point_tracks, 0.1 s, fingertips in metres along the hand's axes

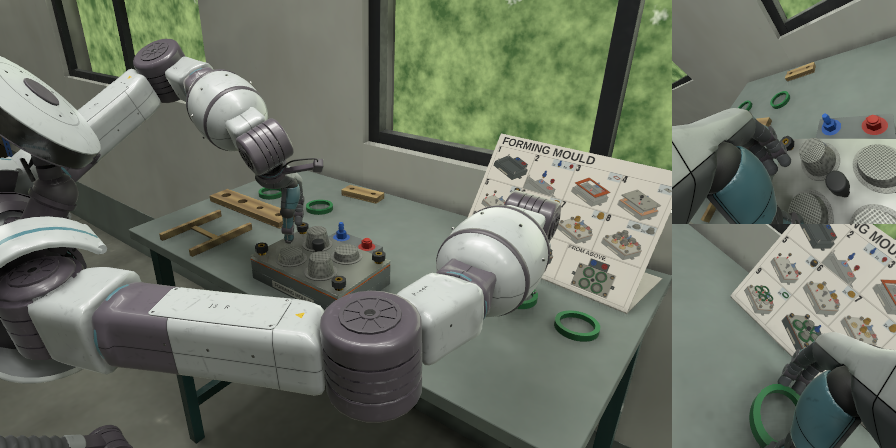R 382 138 1092, 3 89 45, 51 -40 76, 73, tips 21 10 153, 34 103 155, 9 104 154. L -101 5 1164, 2 90 44, -4 44 -90, 60, tips 22 -18 153, 34 -98 155, 9 -99 154. Base. Camera 1511, -3 -90 -44
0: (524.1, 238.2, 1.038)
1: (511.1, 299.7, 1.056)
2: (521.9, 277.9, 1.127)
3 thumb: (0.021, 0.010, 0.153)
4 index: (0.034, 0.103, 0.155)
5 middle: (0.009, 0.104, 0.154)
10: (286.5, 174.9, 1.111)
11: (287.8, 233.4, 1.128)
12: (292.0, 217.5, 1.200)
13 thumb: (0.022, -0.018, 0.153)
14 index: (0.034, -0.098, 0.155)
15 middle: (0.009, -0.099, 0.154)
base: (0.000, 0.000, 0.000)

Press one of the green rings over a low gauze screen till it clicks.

0: (512.2, 220.2, 1.031)
1: (501.1, 281.0, 1.053)
2: (509.5, 263.4, 1.114)
3 thumb: (0.024, 0.050, 0.147)
4 index: (0.032, 0.082, 0.153)
5 middle: (0.009, 0.084, 0.150)
10: (289.6, 167.7, 1.157)
11: (288.9, 225.8, 1.166)
12: (297.3, 207.7, 1.253)
13 thumb: (0.022, -0.007, 0.153)
14 index: (0.034, -0.108, 0.155)
15 middle: (0.009, -0.109, 0.154)
